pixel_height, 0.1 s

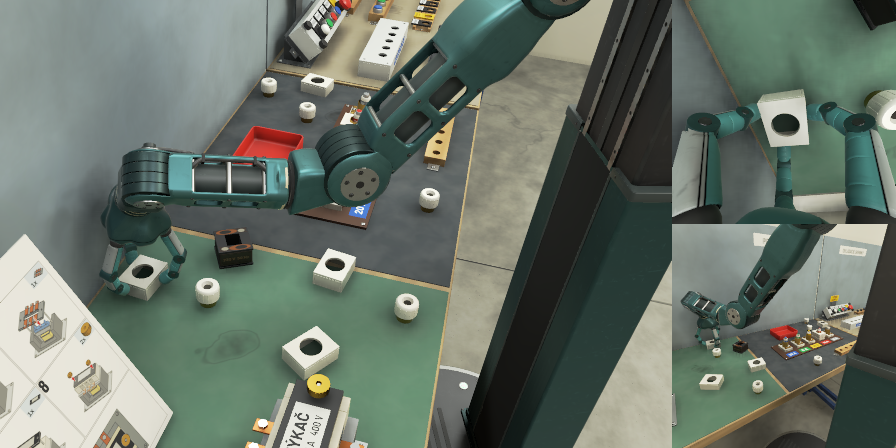R -247 724 753, -6 100 2, 51 4 -86, 56, tips 0 -37 152, 32 18 152, -30 17 151. Base. Camera 749, 5 62 78, 100 -8 0

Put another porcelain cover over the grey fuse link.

R139271027500500500484t500510497i487492496m510495497
